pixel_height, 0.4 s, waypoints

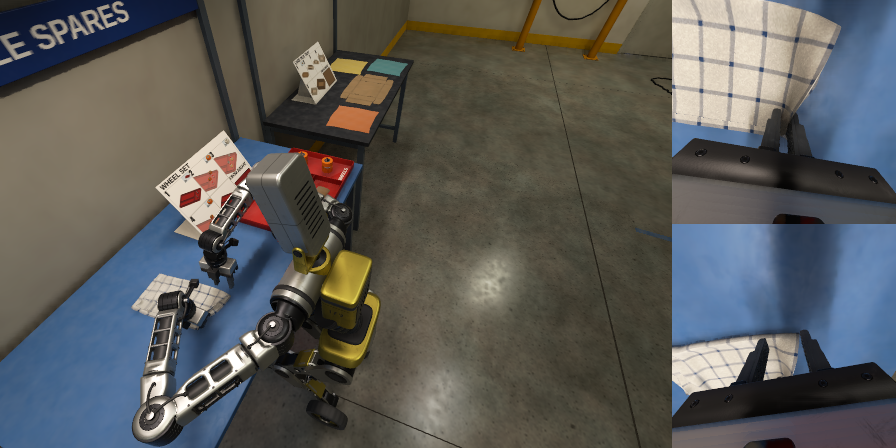R -396 949 585, -6 99 -9, 97 4 -23, 45. L -454 986 465, 0 97 22, 93 8 -35, 11. Base. Camera 1005, 0 74 68, 100 0 0

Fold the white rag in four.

R224289042503503500500 L199319023513501495495 B500500500
